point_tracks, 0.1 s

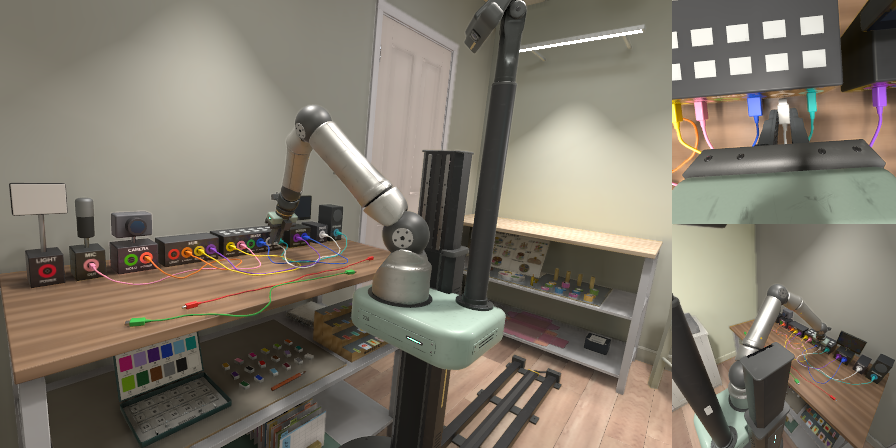R -238 63 1366, -35 82 45, 71 -8 70, 16. Base. Camera 364, 6 -98 -17
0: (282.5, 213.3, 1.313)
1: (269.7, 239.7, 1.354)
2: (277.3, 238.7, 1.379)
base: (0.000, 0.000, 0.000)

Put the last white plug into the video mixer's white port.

0: (282.1, 213.3, 1.313)
1: (271.0, 239.5, 1.360)
2: (275.3, 238.9, 1.374)
